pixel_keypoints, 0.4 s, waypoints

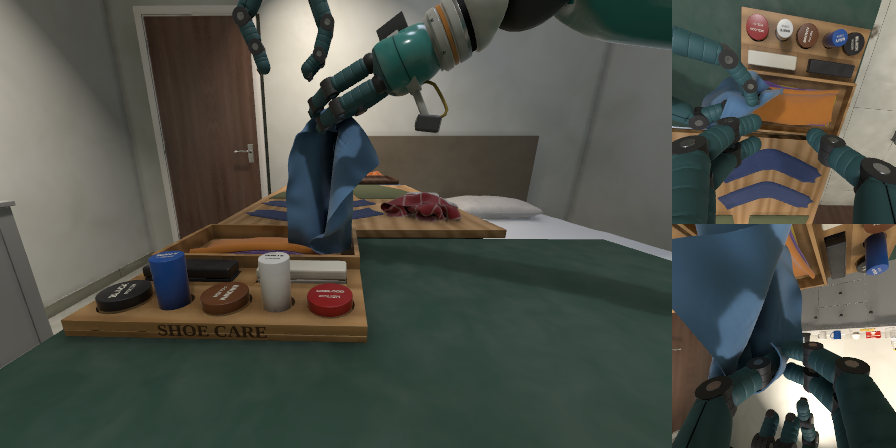R -17 -142 341, -81 31 50, -42 29 -86, 0, tips 0 -8 145, 12 6 145, -12 6 145. L -65 -211 333, -6 94 33, -100 -5 -7, 41, tips 0 29 146, 12 -28 147, -12 -29 147. Base. Head 0 15. Camera 986, 0 -97 -26

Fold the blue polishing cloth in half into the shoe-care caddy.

R574215488496318498489317499t500501499i500499499m500499499 L425106446414262502457262477t500500500i500500500m500500500 B500500500
